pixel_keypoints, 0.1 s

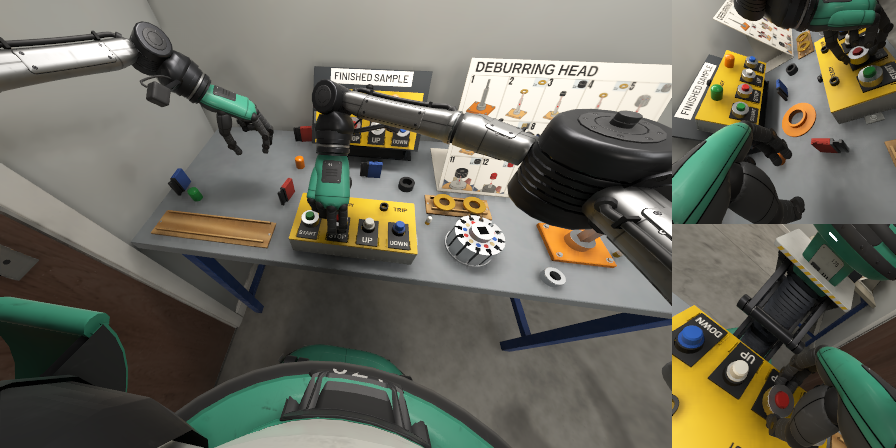R 6 -11 479, 2 56 83, -9 82 -56, 30, tips 15 24 124, 24 70 125, 6 69 125, -10 43 56, -22 42 51. L -201 -181 533, 1 58 82, -97 19 -12, 46, tips 15 -16 124, 24 -77 126, 6 -77 126, -10 -40 66, -21 -39 60. Base. Head 9 49. Camera 464, -2 -57 -82

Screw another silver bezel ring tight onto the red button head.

R503430507507484492498499517t502517496i499491498m500494498r500500500l501500500 L396306500403387501428382499t501500500i500500500m500501500r500500500l501500500 B500500500 E500500
